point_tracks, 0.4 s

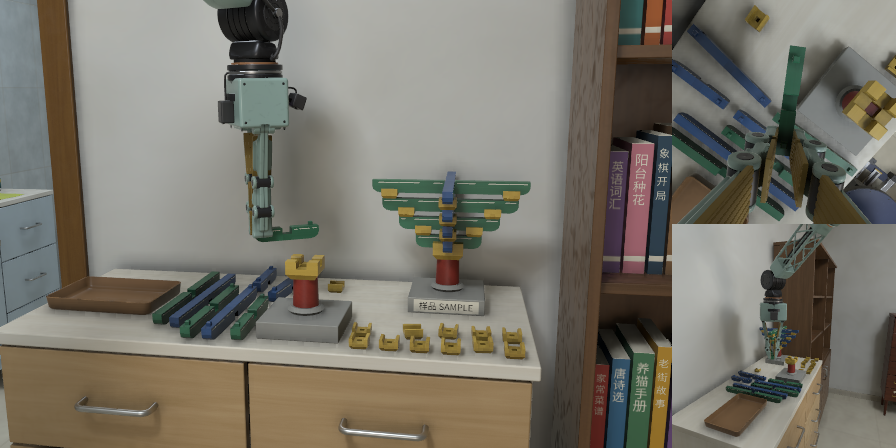R -129 -3 1167, 1 98 21, 33 19 -92, 15. Camera 378, -1 -98 -19
0: (256.9, 150.9, 1.142)
1: (257.0, 219.6, 1.183)
2: (261.7, 223.4, 1.151)

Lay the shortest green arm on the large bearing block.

0: (266.4, 146.0, 1.099)
1: (268.7, 218.5, 1.132)
2: (268.2, 220.8, 1.112)
